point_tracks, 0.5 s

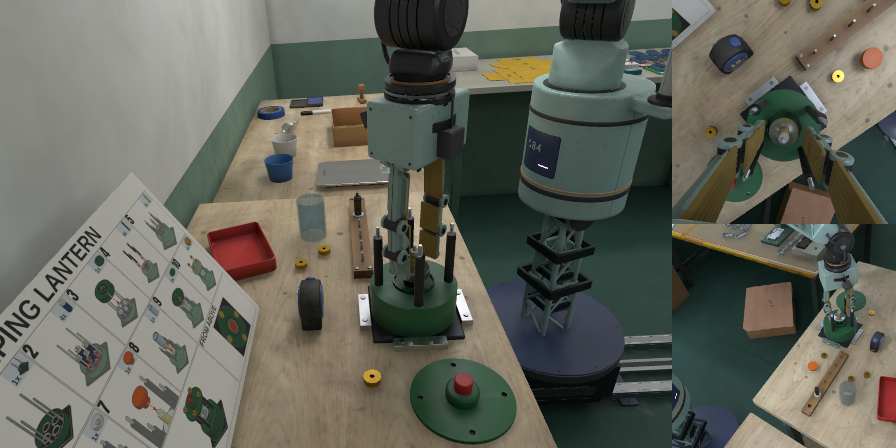R 121 43 734, 6 87 49, 70 -39 60, 62. Base. Camera 525, -6 -87 -49
0: (415.9, 179.3, 0.675)
1: (397.3, 262.8, 0.709)
2: (429.6, 240.1, 0.758)
base: (0.000, 0.000, 0.000)

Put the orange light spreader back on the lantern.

0: (415.0, 108.8, 0.645)
1: (395.7, 199.5, 0.680)
2: (429.4, 180.1, 0.729)
